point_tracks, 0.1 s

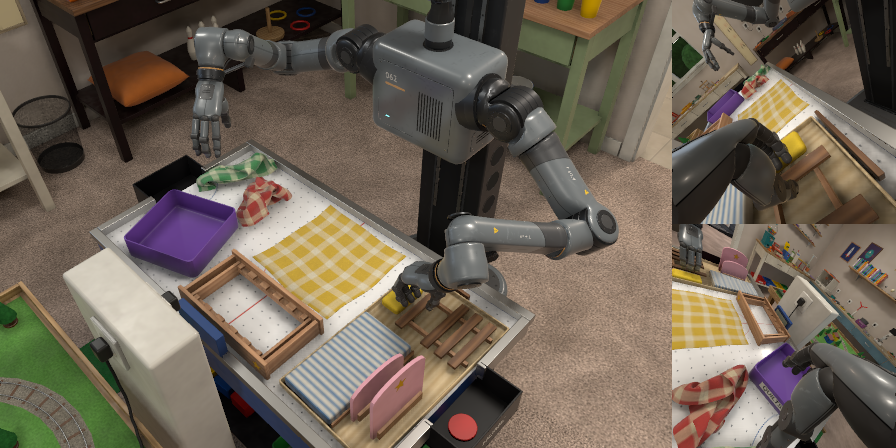R -283 -211 1506, 5 72 69, -18 69 -71, 96, tips 17 -13 122, 29 106 123, 6 107 125, -18 107 121. L 183 160 1309, 4 73 69, 69 47 -54, 24, tips 17 -27 124, 25 -67 124, 6 -67 124, -14 -68 121. Base. Camera 1070, -4 -72 -69
0: (209.5, 93.8, 1.424)
1: (226.2, 122.9, 1.547)
2: (211.4, 150.8, 1.465)
3: (0.017, -0.013, 0.122)
4: (0.029, 0.106, 0.123)
5: (0.006, 0.107, 0.125)
6: (-0.018, 0.107, 0.121)
10: (424.5, 259.6, 1.226)
11: (429.2, 304.1, 1.297)
12: (413.3, 292.9, 1.320)
13: (0.017, -0.027, 0.124)
14: (0.025, -0.067, 0.124)
15: (0.006, -0.067, 0.124)
16: (-0.014, -0.068, 0.121)
base: (0.000, 0.000, 0.000)

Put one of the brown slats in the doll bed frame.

4: (0.029, 0.106, 0.124)
10: (424.3, 261.7, 1.230)
11: (429.2, 306.1, 1.300)
12: (412.9, 294.6, 1.325)
13: (0.017, -0.026, 0.124)
15: (0.006, -0.068, 0.124)
16: (-0.015, -0.068, 0.121)
